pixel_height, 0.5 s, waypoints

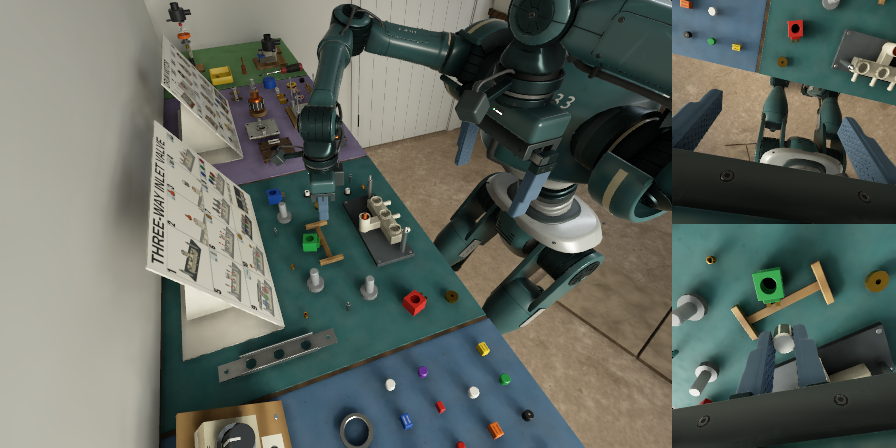R -42 513 547, -1 100 -1, -8 1 100, 19. L 205 300 376, 0 100 0, -34 0 94, 110. Base. Camera 617, -2 71 70, 100 3 0

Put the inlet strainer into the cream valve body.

R363202095501454499497 L488179317 B500500500
